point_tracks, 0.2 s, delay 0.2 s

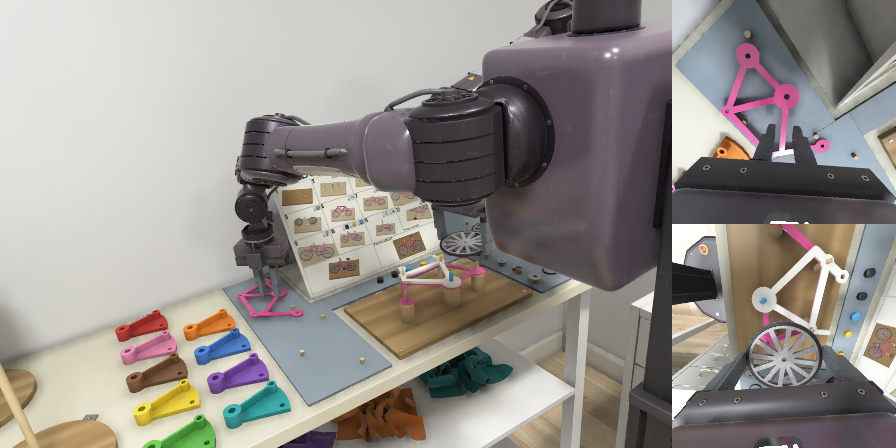R 269 34 1040, 20 89 41, -61 -21 76, 107. L -149 149 1109, 13 92 37, 96 -3 -26, 24. Base. Camera 1376, -13 -92 -37
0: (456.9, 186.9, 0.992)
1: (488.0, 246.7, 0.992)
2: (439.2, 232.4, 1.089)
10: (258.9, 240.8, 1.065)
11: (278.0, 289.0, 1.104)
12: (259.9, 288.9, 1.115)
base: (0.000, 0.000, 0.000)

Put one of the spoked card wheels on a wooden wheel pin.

0: (424.2, 202.7, 0.941)
1: (452.9, 266.3, 0.943)
2: (408.4, 250.5, 1.032)
10: (258.8, 241.0, 1.065)
11: (277.9, 289.2, 1.104)
12: (259.9, 289.1, 1.115)
